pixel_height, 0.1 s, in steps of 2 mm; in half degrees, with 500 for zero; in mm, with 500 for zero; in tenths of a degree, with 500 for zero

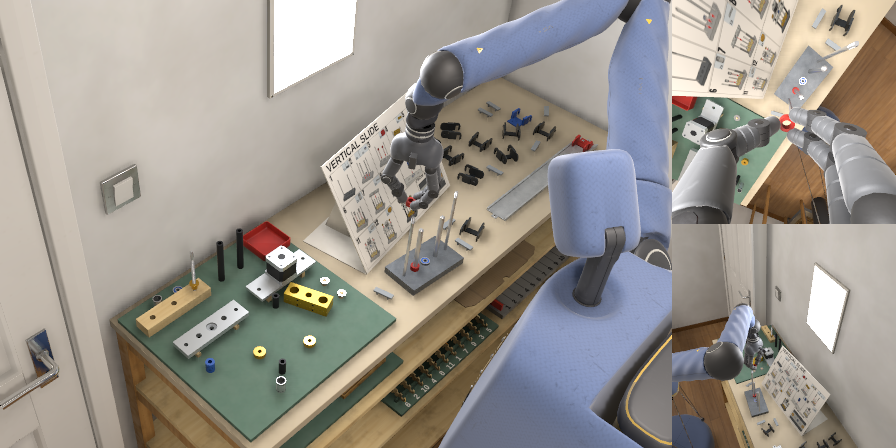R 233 1222 1406, 0 100 2, 96 0 -27, 9, tips 0 -16 176, 15 16 178, -15 15 177. Base. Camera 2334, 4 68 73, 100 -6 0

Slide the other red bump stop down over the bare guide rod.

R427189555501508498491t500505498i500496499m500497499 B500500500
